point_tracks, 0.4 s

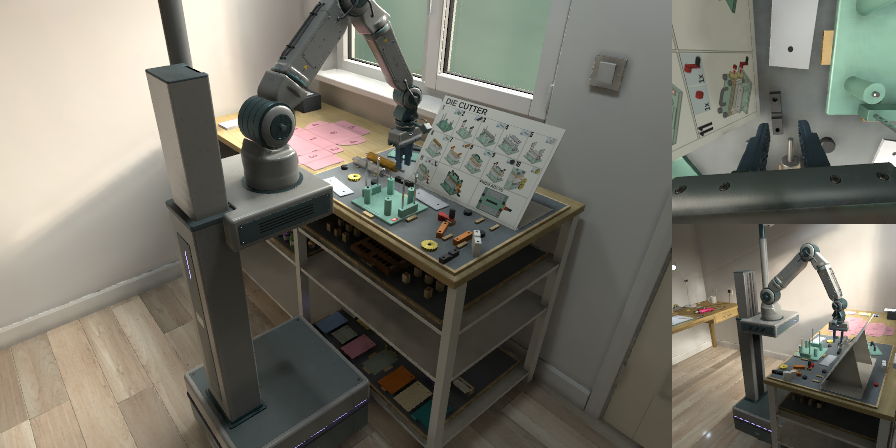R 220 -198 1559, 2 85 52, -74 37 -57, 31. Base. Camera 738, -2 -85 -52
0: (404.4, 127.2, 1.497)
1: (407.4, 160.1, 1.574)
2: (397.2, 164.7, 1.545)
base: (0.000, 0.000, 0.000)

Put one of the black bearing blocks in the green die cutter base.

0: (405.5, 130.7, 1.514)
1: (408.6, 163.1, 1.590)
2: (398.2, 167.6, 1.562)
